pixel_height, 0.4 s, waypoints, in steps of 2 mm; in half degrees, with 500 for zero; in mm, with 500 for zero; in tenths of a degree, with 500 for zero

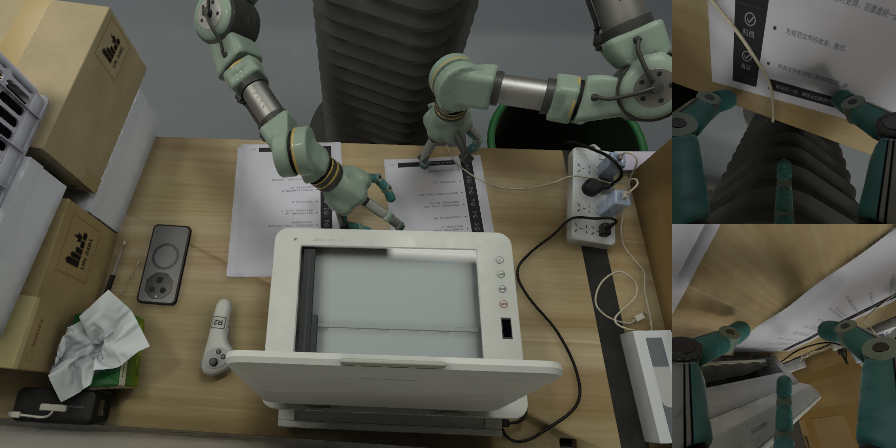R 64 861 351, 66 72 -22, 74 -57 37, 75, tips 0 -46 146, 40 23 146, -39 23 146. L 199 896 534, 8 99 9, -67 12 -73, 103, tips 0 60 146, 52 -30 147, -52 -30 147. Base. Camera 1667, -3 93 37, 100 4 0

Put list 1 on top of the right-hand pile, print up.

R393218399494497502501t500500500i500500500m500500500 L452160384500504500501t500501500i500500500m500500500 B500500500
